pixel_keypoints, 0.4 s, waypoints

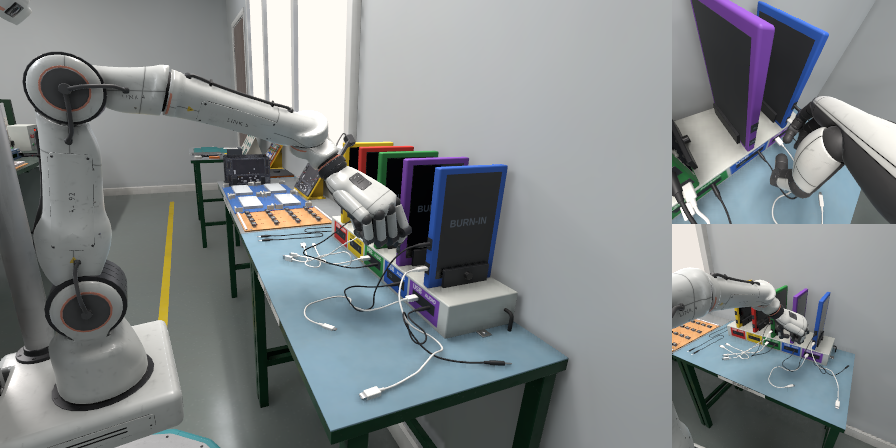R 102 45 857, 18 84 51, 76 21 -62, 11, tips 25 43 154, 25 90 156, 9 62 105, -14 57 94, -30 56 84. Base. Camera 452, 2 -95 -30

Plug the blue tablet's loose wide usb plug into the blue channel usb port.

R540426442537500447548502458t500500500i500500500m500500500r500500500l501500500 B500499500
